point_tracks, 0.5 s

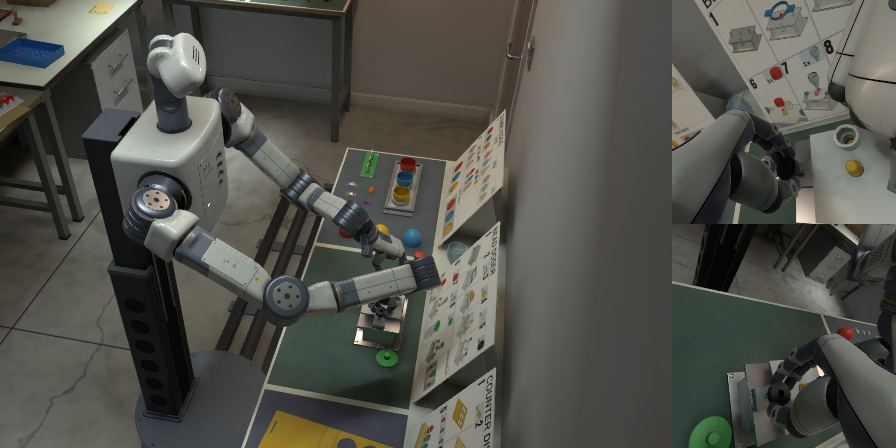R 113 217 1733, -2 76 64, -65 -50 58, 20, tips 14 28 124, 24 64 126, 6 63 125, -10 43 56, -22 42 51. L 140 133 1846, -2 77 64, -98 11 -16, 20, tips 15 -30 124, 24 -65 125, 6 -65 125, -10 -42 56, -22 -41 51. Base. Camera 1405, 2 -76 -64
0: (383.1, 275.1, 1.656)
1: (385.6, 313.9, 1.722)
2: (374.6, 304.8, 1.745)
3: (0.014, 0.028, 0.124)
4: (0.024, 0.064, 0.126)
5: (0.006, 0.063, 0.125)
6: (-0.010, 0.043, 0.056)
7: (-0.022, 0.042, 0.051)
10: (390.3, 239.0, 1.769)
11: (380.0, 273.7, 1.843)
12: (394.5, 271.9, 1.849)
13: (0.015, -0.030, 0.124)
14: (0.024, -0.065, 0.125)
15: (0.006, -0.065, 0.125)
16: (-0.010, -0.042, 0.056)
17: (-0.022, -0.041, 0.051)
base: (0.000, 0.000, 0.000)

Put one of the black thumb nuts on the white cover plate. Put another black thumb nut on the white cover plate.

0: (382.4, 275.6, 1.666)
1: (383.1, 312.4, 1.736)
2: (375.9, 306.8, 1.750)
3: (0.016, 0.040, 0.121)
4: (0.023, 0.058, 0.124)
5: (0.006, 0.057, 0.123)
6: (-0.010, 0.044, 0.056)
7: (-0.021, 0.041, 0.052)
10: (390.3, 239.1, 1.769)
11: (382.8, 273.4, 1.844)
12: (391.8, 272.3, 1.848)
13: (0.016, -0.042, 0.121)
14: (0.023, -0.059, 0.123)
15: (0.006, -0.060, 0.123)
16: (-0.010, -0.042, 0.057)
17: (-0.021, -0.042, 0.051)
